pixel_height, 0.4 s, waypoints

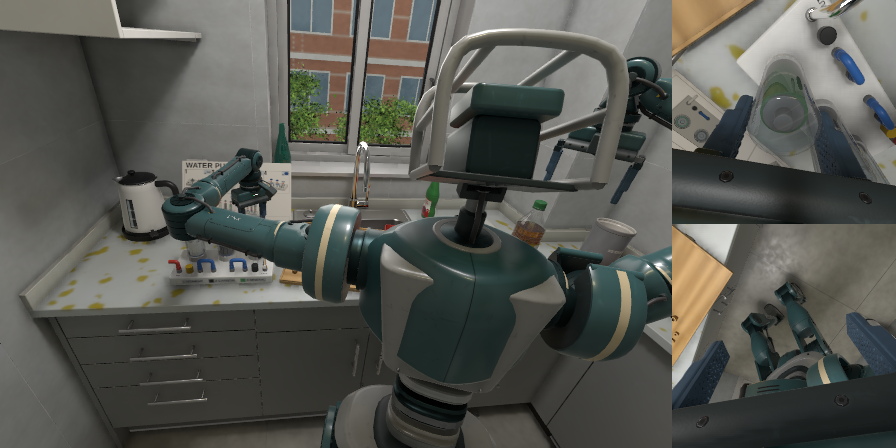R 521 227 604, 0 100 0, 74 0 -67, 110. L -231 520 882, 0 100 0, -73 -1 -68, 57. Base. Camera 686, 3 50 87, 100 -7 0

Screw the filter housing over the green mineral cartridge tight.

R580187459500500500500 L253222166501570499490 B500500500
